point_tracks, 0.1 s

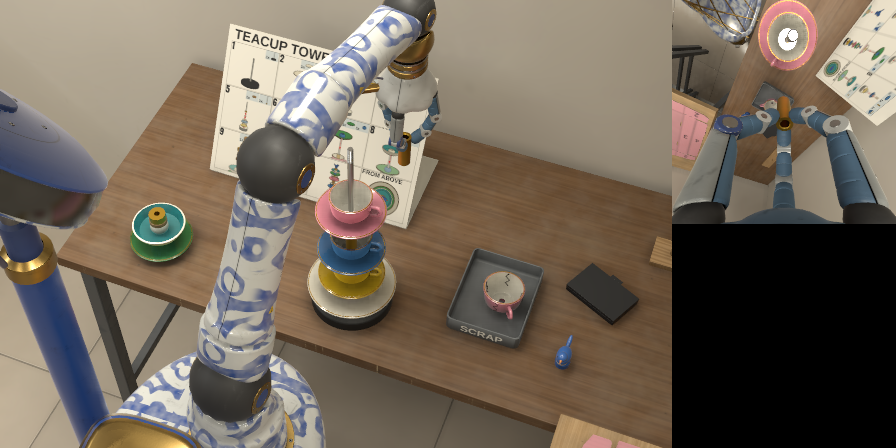R 107 -135 1736, 3 63 78, 34 -74 58, 14, tips 0 -15 146, 13 7 146, -13 8 146. Camera 1686, -2 -63 -78
0: (405.8, 79.8, 1.643)
1: (400.6, 143.5, 1.727)
2: (407.4, 128.4, 1.746)
3: (0.000, -0.015, 0.146)
4: (0.013, 0.007, 0.146)
5: (-0.013, 0.008, 0.146)

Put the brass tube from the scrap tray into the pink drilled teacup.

0: (381.6, 65.0, 1.621)
1: (379.4, 127.6, 1.708)
2: (381.5, 118.3, 1.720)
3: (0.000, -0.005, 0.141)
4: (0.000, 0.000, 0.139)
5: (0.000, 0.000, 0.139)
